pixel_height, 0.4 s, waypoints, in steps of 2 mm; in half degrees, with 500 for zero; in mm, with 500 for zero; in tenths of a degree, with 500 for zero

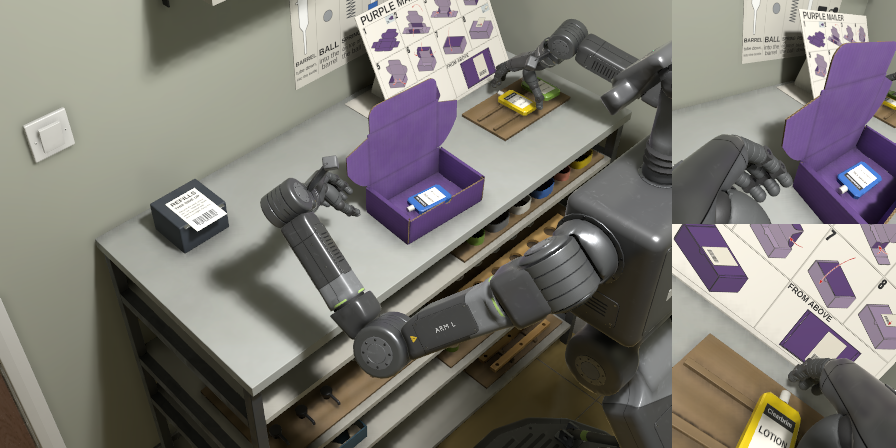R 409 1235 1764, 0 100 0, -67 0 75, 96, tips 15 -21 118, 22 114 119, 4 115 121, -12 116 116, -28 113 96. L -6 1141 1280, 68 71 21, 30 0 -95, 45, tips 15 -17 124, 21 -77 125, 4 -77 125, -12 -78 122, -28 -79 109. Base. Camera 2177, -2 68 73, 100 3 0

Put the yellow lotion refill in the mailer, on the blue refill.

R515099464500500500500t500500500i500500500m500500500r500500500l500500500 L349200518500500500499t500499500i500500500m500500500r500500500l500500500 B500500500
